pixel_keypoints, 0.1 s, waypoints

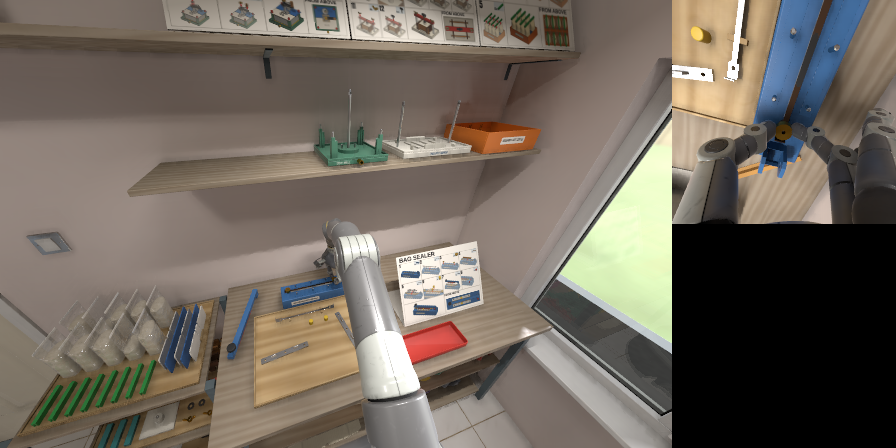R -9 261 1084, 0 85 53, -51 -45 73, 17, tips 0 -22 175, 30 113 167, 0 19 177, -30 112 168. Base. Camera 885, 0 -85 -53

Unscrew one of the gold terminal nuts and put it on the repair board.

R497551499499580506495577492t500515494i500495503m500476490r500492505 B500500501
